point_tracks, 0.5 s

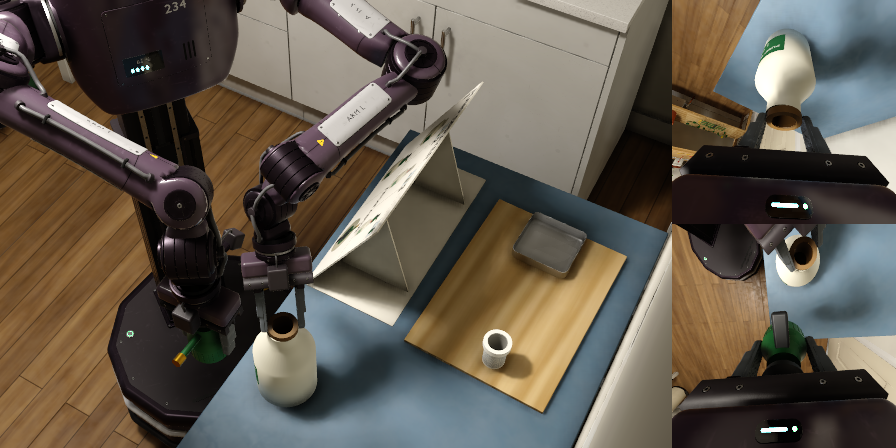R -190 166 1372, 1 62 79, 89 36 -30, 60. L -88 160 1518, 7 92 37, 99 -10 8, 50. Base. Camera 1487, -1 -62 -79
0: (196.6, 289.5, 1.278)
1: (184.4, 324.4, 1.384)
2: (230.2, 345.7, 1.360)
10: (274.6, 253.7, 1.473)
11: (302.6, 318.0, 1.520)
12: (260.1, 322.8, 1.515)
base: (0.000, 0.000, 0.000)

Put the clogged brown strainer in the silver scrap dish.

0: (196.5, 289.3, 1.278)
1: (187.1, 325.5, 1.383)
2: (227.3, 344.2, 1.362)
10: (274.0, 249.5, 1.465)
11: (299.2, 314.7, 1.512)
12: (262.5, 318.8, 1.507)
